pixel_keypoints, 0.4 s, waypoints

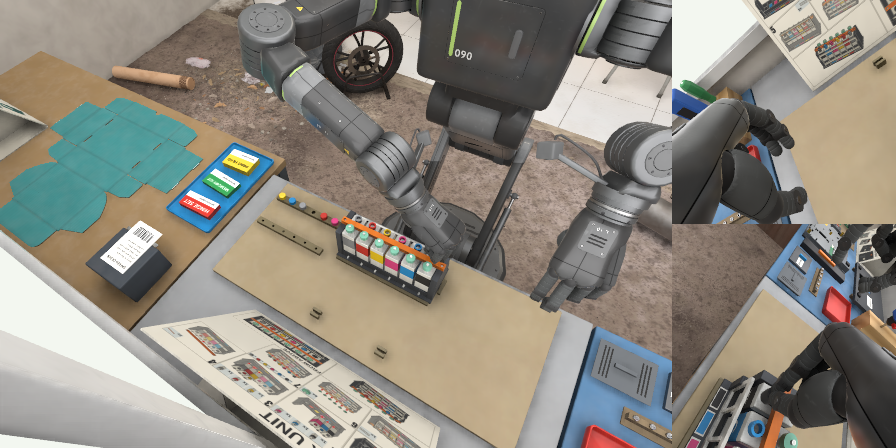R 189 47 723, 9 57 82, 84 40 -37, 0, tips 15 40 124, 17 50 125, 6 44 68, -10 41 60, -21 41 55. L 327 90 594, 8 55 83, 54 -72 43, 40, tips 15 -19 124, 24 -74 125, 6 -74 125, -10 -41 66, -22 -39 59. Base. Camera 772, -8 -56 -83

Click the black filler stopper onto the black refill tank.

R602467490586520494599529491t500493500i498513501m500500505r500499503l500500501 L744528499715568497704609501t500500500i500500500m500500500r500500499l500500500 B500500500
